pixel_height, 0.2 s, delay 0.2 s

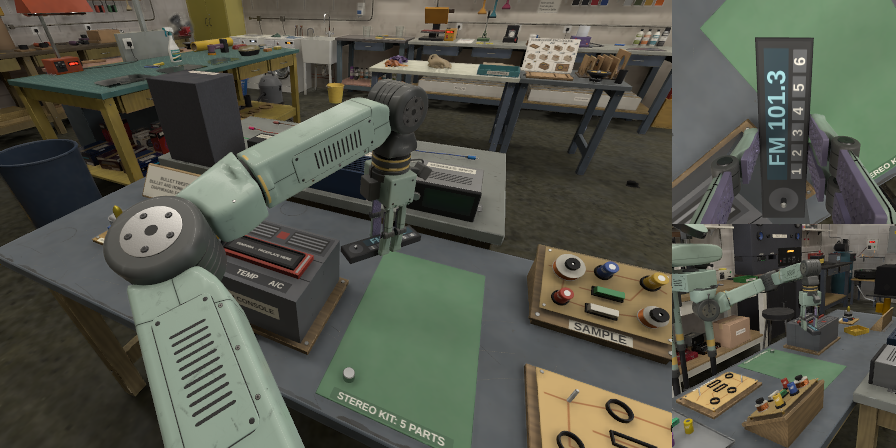R 90 373 487, 0 100 0, 43 0 -90, 40. Base. Camera 545, 0 58 82, 100 0 0

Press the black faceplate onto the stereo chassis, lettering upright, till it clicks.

R343231184500535501490 B500500500
